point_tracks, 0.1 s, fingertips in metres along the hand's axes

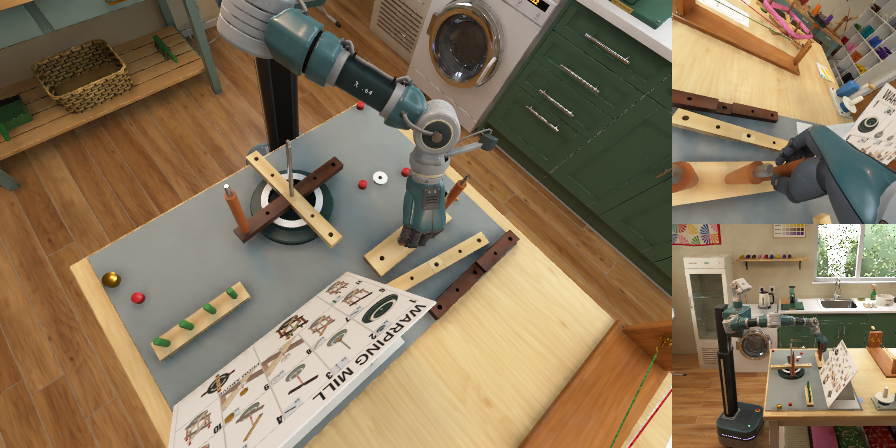R 165 3 670, -11 30 95, 14 95 -28, 12, tips 17 34 125, 21 60 126, 4 61 126, -12 73 122, -28 75 110. Base. Camera 726, 9 -41 -91
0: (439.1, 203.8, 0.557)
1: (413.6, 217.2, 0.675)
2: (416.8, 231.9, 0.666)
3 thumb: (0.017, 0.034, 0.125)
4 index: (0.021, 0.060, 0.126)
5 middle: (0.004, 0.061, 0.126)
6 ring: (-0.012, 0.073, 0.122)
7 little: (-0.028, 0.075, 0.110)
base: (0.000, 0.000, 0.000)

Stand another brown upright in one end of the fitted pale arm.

0: (444.0, 195.3, 0.532)
1: (417.2, 213.5, 0.648)
2: (419.4, 223.1, 0.643)
3 thumb: (0.015, 0.046, 0.121)
4 index: (0.020, 0.058, 0.125)
5 middle: (0.005, 0.052, 0.122)
7 little: (-0.028, 0.076, 0.110)
